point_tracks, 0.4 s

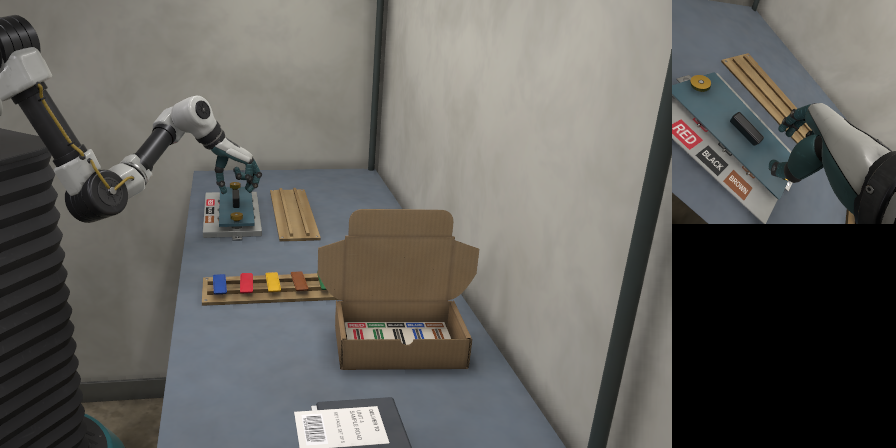R -248 -91 1699, -3 93 36, 91 -12 39, 48, tips 15 15 124, 24 78 125, 6 78 125, -10 41 66, -21 39 60. Base. Camera 652, 3 -93 -37
0: (234.5, 139.5, 1.655)
1: (222.2, 187.8, 1.685)
2: (248.7, 185.1, 1.712)
3: (0.015, 0.015, 0.124)
4: (0.024, 0.078, 0.125)
5: (0.006, 0.078, 0.125)
6: (-0.010, 0.041, 0.066)
7: (-0.021, 0.039, 0.060)
base: (0.000, 0.000, 0.000)

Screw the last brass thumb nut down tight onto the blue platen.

0: (235.3, 154.1, 1.606)
1: (223.3, 204.4, 1.631)
2: (248.3, 199.7, 1.669)
3: (0.015, 0.016, 0.124)
5: (0.006, 0.079, 0.125)
6: (-0.010, 0.041, 0.065)
